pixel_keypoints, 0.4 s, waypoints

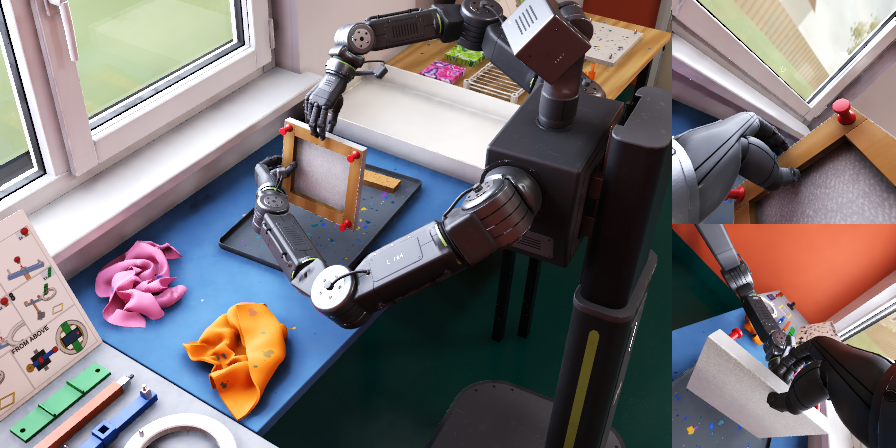R -23 -196 1797, -11 85 52, -54 39 -75, 24, tips 13 21 105, 20 58 106, 5 58 105, -8 34 55, -18 33 50. L -110 -137 1885, 57 -43 70, 82 34 -46, 21, tips 12 -20 105, 16 -54 106, 4 -55 105, -10 -56 102, -23 -49 92. Base. Camera 1193, -1 -79 -61

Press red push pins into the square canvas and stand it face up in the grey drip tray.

R494294506490371501485375511t500509498i500490498m500491498r500500500l500500499 L415439499454409501444403498t508468487i500517494m500509497r500504499l500500500 B500500500
